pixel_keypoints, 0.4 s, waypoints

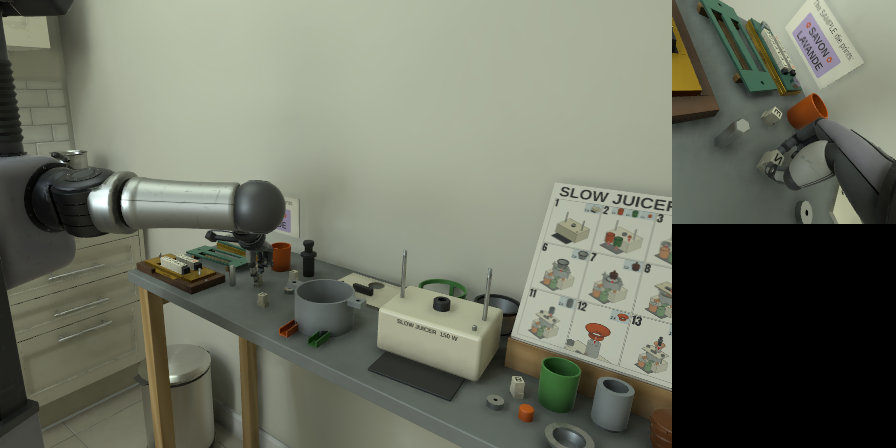R -197 130 1199, -2 96 27, 30 -26 92, 6, tips 13 25 104, 13 51 105, 6 37 60, -8 34 53. Base. Camera 1331, 2 -96 -28

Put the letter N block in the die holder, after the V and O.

R412476497411547499414543494t502513496i502488496m500500497r500500497 B500500500
